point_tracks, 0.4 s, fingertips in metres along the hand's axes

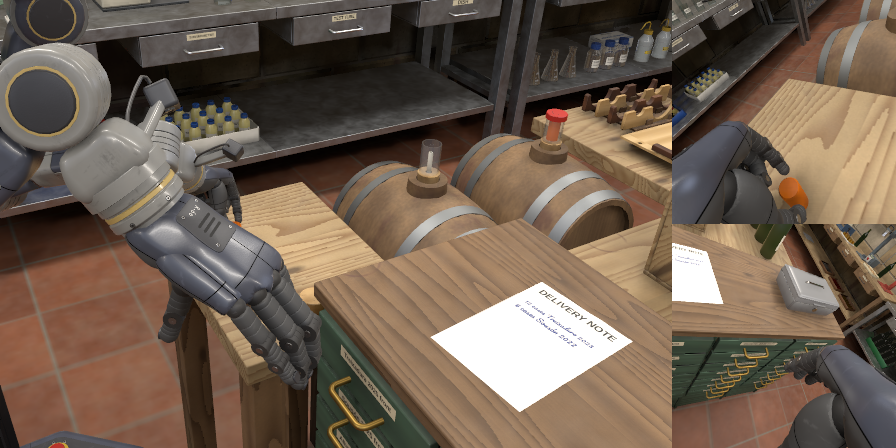R -81 96 573, -4 84 54, 98 14 -16, 96, tips 15 -12 123, 21 106 124, 4 106 125, -13 107 122, -28 104 102. L -178 -1 1221, 27 83 49, -12 53 -84, 21, tips 15 -21 124, 15 -70 126, 6 -43 74, -10 -41 66, -21 -39 60. Base. Camera 714, 3 -84 -54
0: (228.9, 216.8, 0.508)
1: (169.3, 328.7, 0.583)
2: (304.4, 353.0, 0.564)
3 thumb: (0.015, -0.012, 0.123)
4 index: (0.021, 0.106, 0.124)
5 middle: (0.004, 0.106, 0.125)
6 ring: (-0.013, 0.107, 0.122)
7 little: (-0.028, 0.104, 0.102)
10: (207.9, 162.2, 1.163)
11: (229.9, 228.5, 1.204)
12: (235.6, 216.1, 1.238)
13 thumb: (0.015, -0.021, 0.124)
14 index: (0.015, -0.070, 0.126)
15 middle: (0.006, -0.043, 0.074)
16 ring: (-0.010, -0.041, 0.066)
17 little: (-0.021, -0.039, 0.060)
base: (0.000, 0.000, 0.000)

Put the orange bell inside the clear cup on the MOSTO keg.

0: (228.8, 216.5, 0.508)
1: (169.2, 328.6, 0.582)
2: (304.3, 352.9, 0.564)
10: (208.1, 162.5, 1.163)
11: (230.8, 227.2, 1.209)
12: (235.1, 217.9, 1.234)
13 thumb: (0.015, -0.028, 0.124)
14 index: (0.016, -0.061, 0.126)
15 middle: (0.006, -0.043, 0.075)
16 ring: (-0.010, -0.041, 0.067)
